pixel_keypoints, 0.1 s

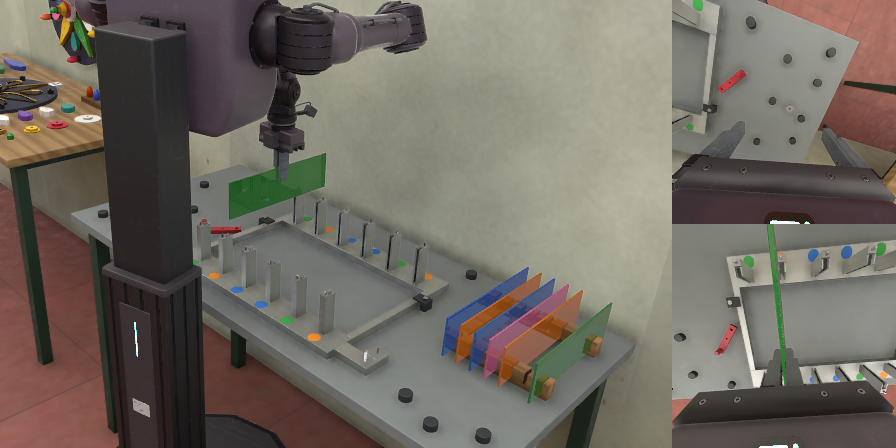R -134 -121 1769, -5 90 44, 72 34 -60, 4. L -431 -278 1950, -6 90 44, -86 -27 44, 110. Base. Camera 891, 6 -90 -44

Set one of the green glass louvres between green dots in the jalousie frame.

R428349513425417511430420514 L337278500 B500500500
